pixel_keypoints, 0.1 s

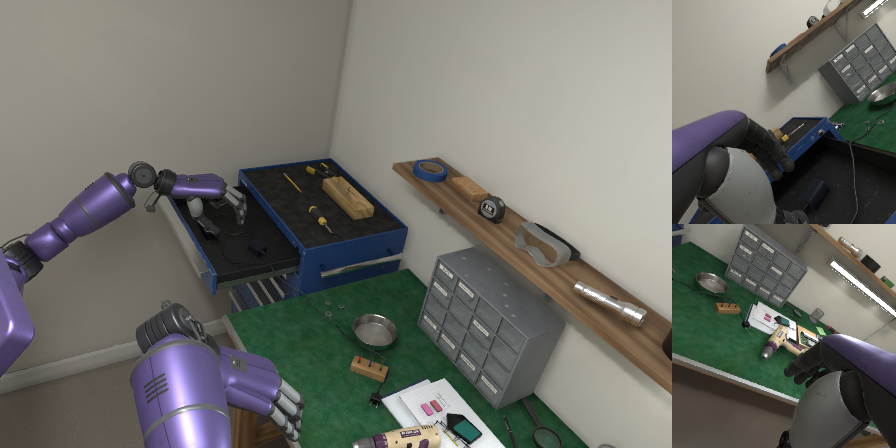R -203 428 1210, -14 83 53, 96 -1 27, 168, tips 26 -18 216, 37 182 218, 7 183 219, -22 184 213, -49 181 180. L -389 -3 1979, 35 70 62, -90 43 2, 68, tips 26 -34 218, 41 -129 220, 11 -129 220, -17 -70 115, -37 -68 104. Camera 1290, 14 -83 -53

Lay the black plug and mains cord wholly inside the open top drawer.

R410734500363797500449784500 L381473482387519482411499479t500500500r500500500l500500500
